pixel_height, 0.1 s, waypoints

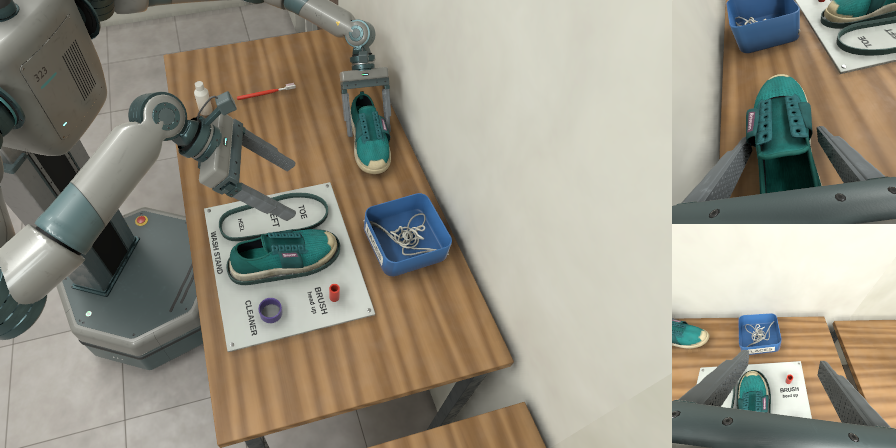R -84 751 592, 70 71 3, 5 0 -100, 104. L 101 1077 1059, 11 74 -66, -99 0 -17, 98. Base. Camera 1114, 1 83 56, 100 -1 0

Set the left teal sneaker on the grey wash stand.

R286187363500499500500 L368129037500500499501 B500501500
